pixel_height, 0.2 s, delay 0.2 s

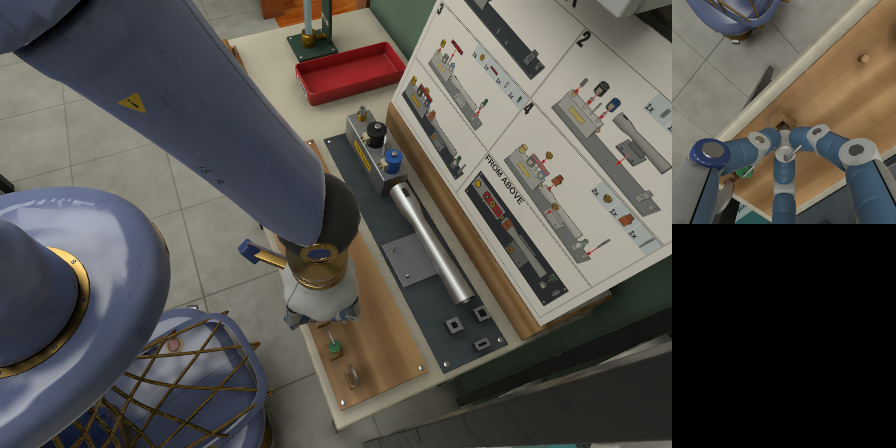R -10 541 174, 0 100 0, 79 0 62, 10, tips 0 -12 147, 11 7 146, -13 8 146. Base. Camera 593, 2 87 50, 100 -2 0

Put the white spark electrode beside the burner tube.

R374306071500573491490t500510495i488492493m513492492 B500500500
